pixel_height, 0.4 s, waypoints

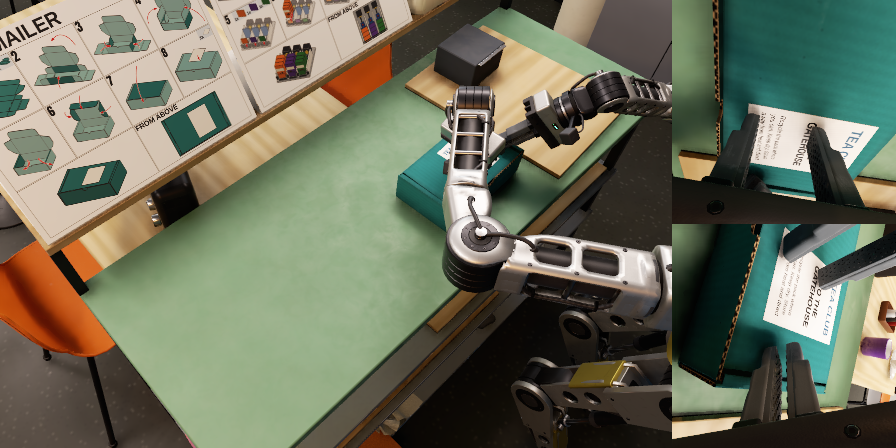R 335 844 817, -76 65 4, -65 -76 4, 6. L 265 845 761, 20 95 25, -71 -4 70, 40. Base. Camera 925, 0 81 59, 100 0 0

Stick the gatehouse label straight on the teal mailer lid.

R500143071500501497503 L467165076499500501501 B500500500
